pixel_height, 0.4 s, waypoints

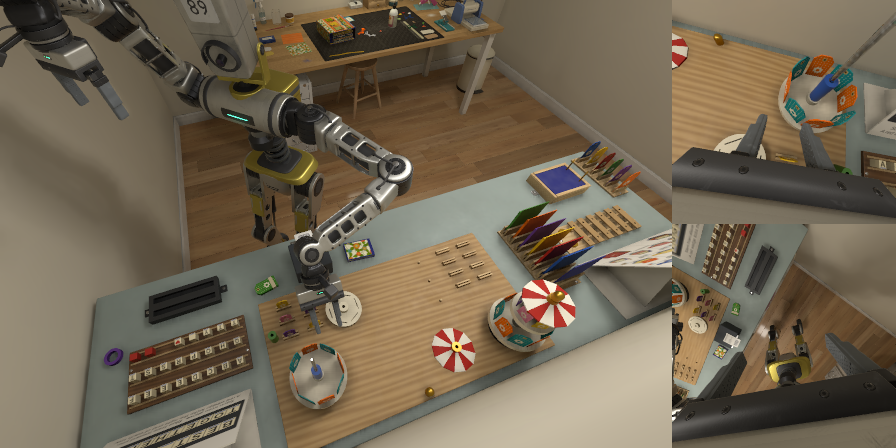R -493 356 556, 0 100 0, -90 0 44, 110. L -36 780 234, 20 78 -59, -94 0 -33, 46. Base. Camera 921, -2 82 58, 100 2 0

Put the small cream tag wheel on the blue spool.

R099104565 L343302065516500505500
